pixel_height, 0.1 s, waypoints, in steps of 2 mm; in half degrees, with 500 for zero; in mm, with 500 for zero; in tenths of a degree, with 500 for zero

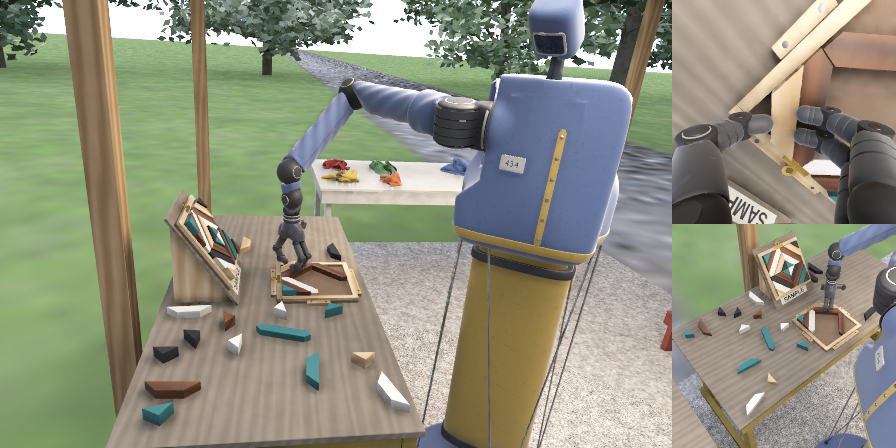R -123 785 1610, 0 100 -1, 80 -1 -60, 25, tips 0 -25 159, 15 23 160, -15 23 160. Base. Camera 1659, 2 35 94, 100 -6 0

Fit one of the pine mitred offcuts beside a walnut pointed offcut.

R289265437501500501485t500504498i500496498m500496498 B500500500
